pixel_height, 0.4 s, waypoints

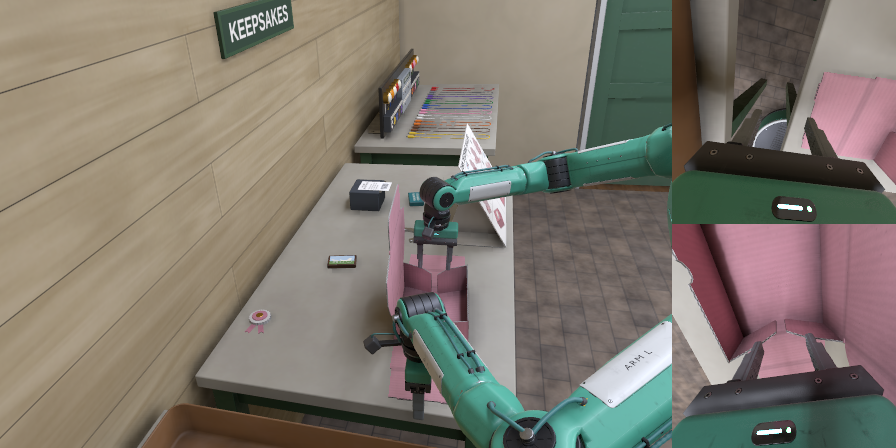R 204 771 1203, -3 100 1, -98 -3 21, 62. L 103 800 760, -1 100 0, 22 1 98, 64. Base. Camera 861, -4 46 89, 100 8 0

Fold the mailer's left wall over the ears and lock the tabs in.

R433266080500500501501 L423409029500500500500 B500500500
